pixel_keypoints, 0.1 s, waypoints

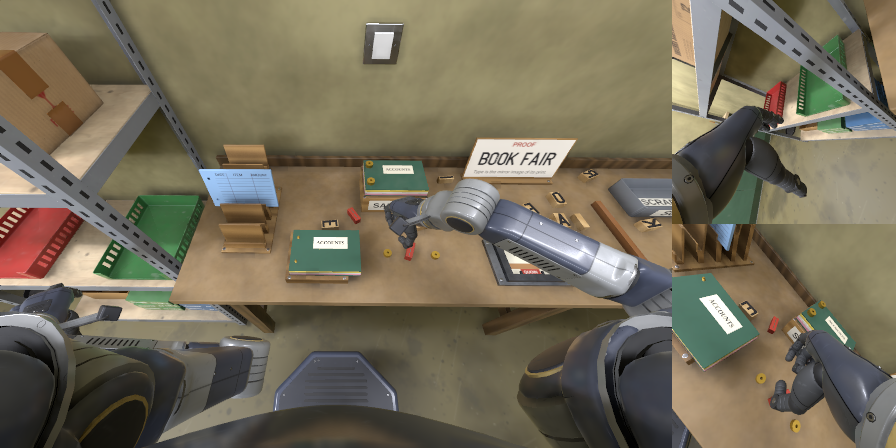R 147 25 611, -3 63 78, -36 -73 58, 20, tips 16 23 106, 17 71 108, 6 44 74, -10 40 66, -22 39 59. L -543 200 520, -34 58 74, 51 78 -37, 96, tips 15 12 123, 21 -106 124, 4 -106 125, -13 -107 122, -28 -104 102. Base. Head 0 56. Camera 628, 0 -56 -83

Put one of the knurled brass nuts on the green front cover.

R568478550560535541551513546t500499500i500500500m500499500r500500500l500500501 L212611499244680500239604500 B501499500 E500499
